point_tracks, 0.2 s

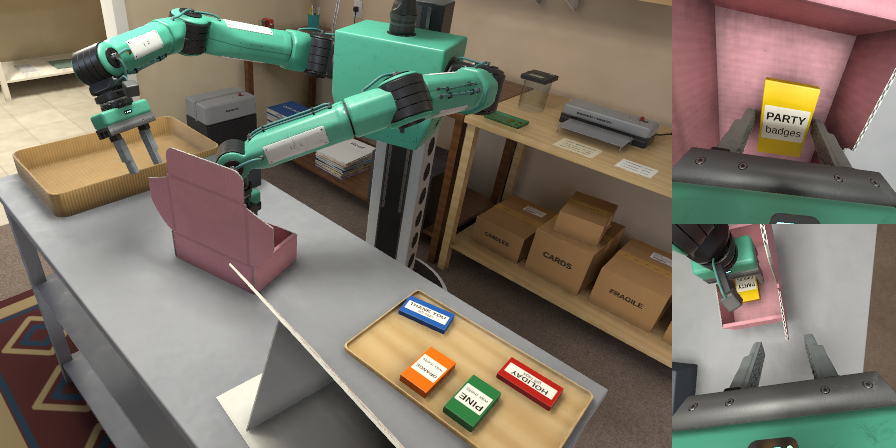R -401 -127 1050, 32 90 31, -52 44 -74, 50. L -220 45 1144, -5 84 54, 51 -44 74, 70. Base. Camera 1528, 6 -84 -55
0: (117.5, 106.8, 1.013)
1: (156.6, 156.5, 1.076)
2: (129.9, 168.2, 1.025)
10: (235.4, 196.8, 1.079)
11: (251.1, 233.6, 1.177)
12: (225.2, 252.2, 1.111)
base: (0.000, 0.000, 0.000)

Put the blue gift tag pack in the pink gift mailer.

0: (117.6, 106.5, 1.013)
1: (156.6, 156.3, 1.076)
2: (129.9, 168.0, 1.025)
10: (235.3, 195.7, 1.079)
11: (250.9, 232.6, 1.177)
12: (225.1, 251.1, 1.111)
